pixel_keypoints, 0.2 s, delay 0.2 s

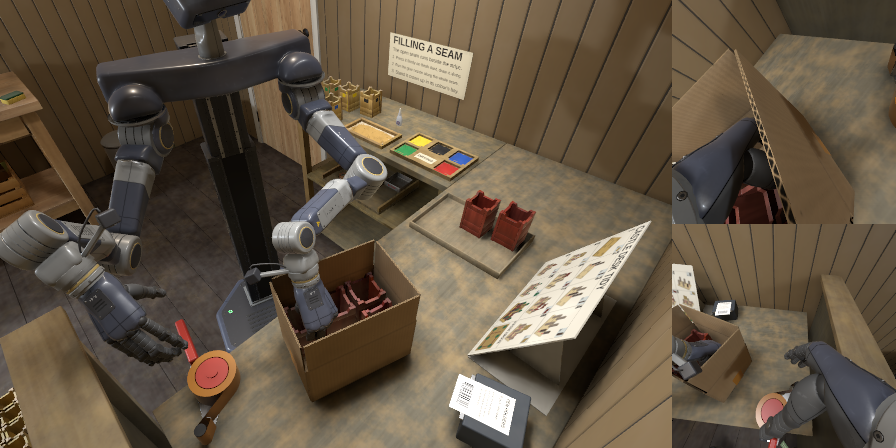R -294 167 662, 39 37 84, 52 66 -54, 96, tips 15 -12 123, 21 106 124, 4 107 125, -13 107 122, -29 105 102. L -57 243 858, -4 63 78, -44 -71 55, 3, tips 15 -38 124, 24 -55 125, 6 -56 124, -10 -43 56, -22 -42 51. Base. Camera 862, -3 -74 -67

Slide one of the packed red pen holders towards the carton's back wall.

R272620500325602500343680500t500500500i500500500m500501500r500500500l500500500 L473621500471649502477666498t500503500i500497500m500497500r500500500l501501501 B500500500
